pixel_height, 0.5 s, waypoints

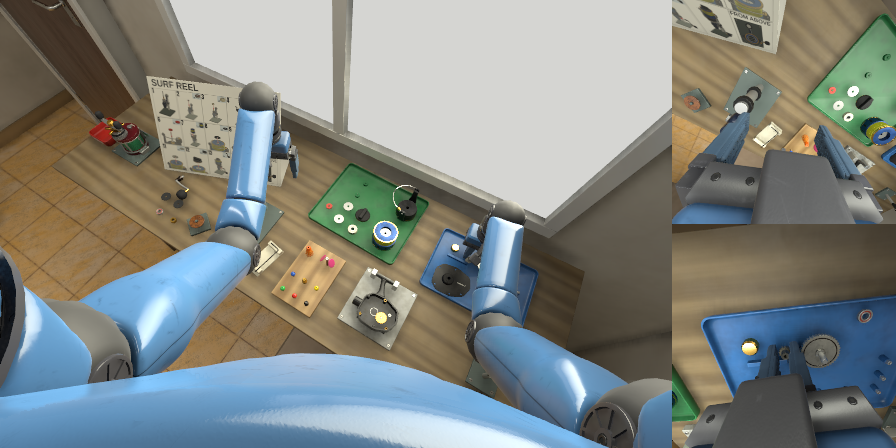R 399 867 378, 1 100 0, 90 -1 -44, 18. L -160 679 544, 0 100 0, 99 0 -13, 94. Base. Camera 896, 0 87 49, 100 0 0

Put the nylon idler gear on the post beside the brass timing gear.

R470255023500500500500 L275169217 B500500500
